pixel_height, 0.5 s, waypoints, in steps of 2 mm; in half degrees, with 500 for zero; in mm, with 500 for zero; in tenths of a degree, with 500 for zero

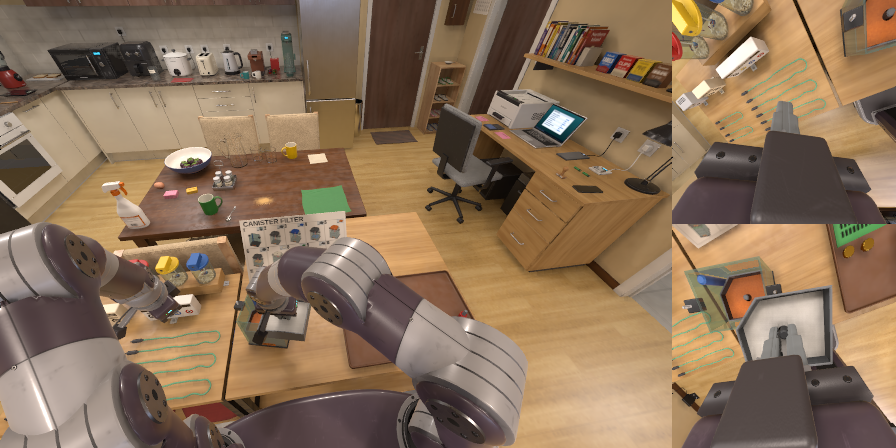R -144 676 341, 1 98 21, 100 1 -7, 13. L -441 638 332, -18 95 24, 80 28 -53, 0. Base. Camera 1690, 0 69 72, 100 0 0

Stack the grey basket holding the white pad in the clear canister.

R259296500502500499487 L171309526 B500500500
